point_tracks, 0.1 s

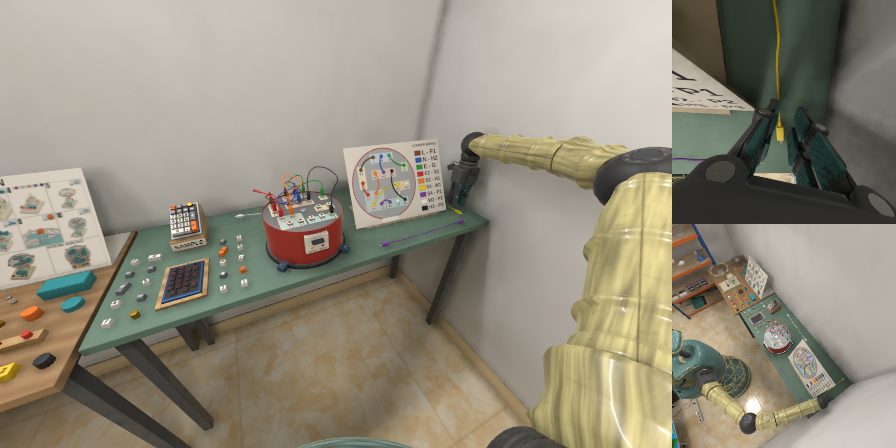R 509 -99 947, 1 83 55, 99 -7 8, 21. Base. Head -18 34. Camera 495, -1 -83 -56
0: (464.1, 172.5, 0.881)
1: (450.9, 200.0, 0.945)
2: (460.1, 199.4, 0.949)
base: (0.000, 0.000, 0.000)
head: (-0.313, 0.593)

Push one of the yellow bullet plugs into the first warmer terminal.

0: (463.7, 173.2, 0.883)
1: (450.5, 200.6, 0.948)
2: (459.7, 200.0, 0.951)
